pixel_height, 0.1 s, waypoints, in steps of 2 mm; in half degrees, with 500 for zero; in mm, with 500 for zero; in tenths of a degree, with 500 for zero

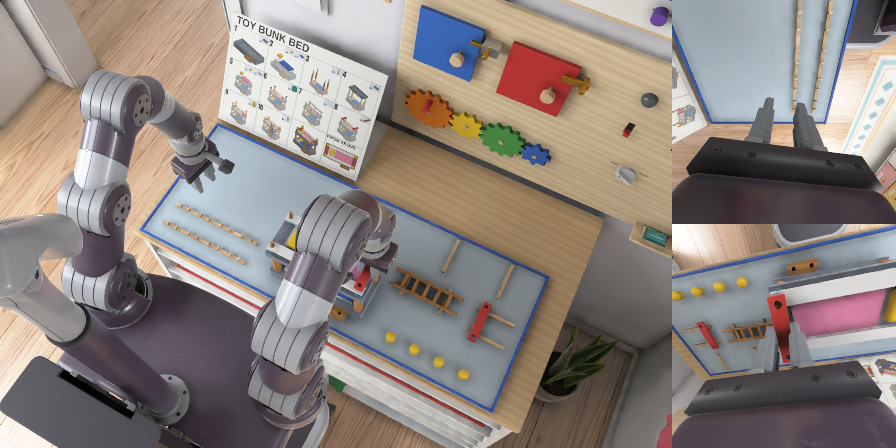R 60 1285 511, 0 100 0, -88 0 47, 19. L -314 1319 741, 0 100 0, -62 0 -78, 30. Base. Camera 2188, -1 90 43, 100 1 0

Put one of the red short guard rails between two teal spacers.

R368269447500501500490 L202180435500499499500 B500500500
